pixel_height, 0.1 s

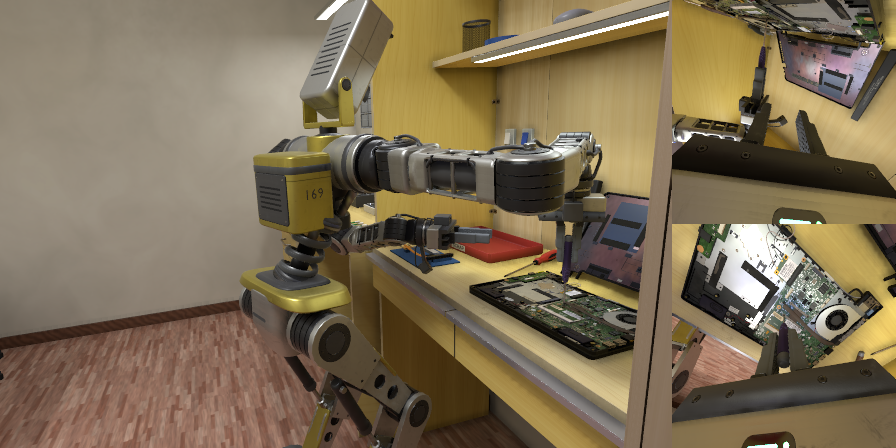R 443 274 827, 0 100 0, 93 0 -36, 13. L 322 259 952, 90 0 -43, 43 0 90, 36. Base. Camera 399, -1 22 98, 100 5 0

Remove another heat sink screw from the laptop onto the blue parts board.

R566256122500500500487 L485235140
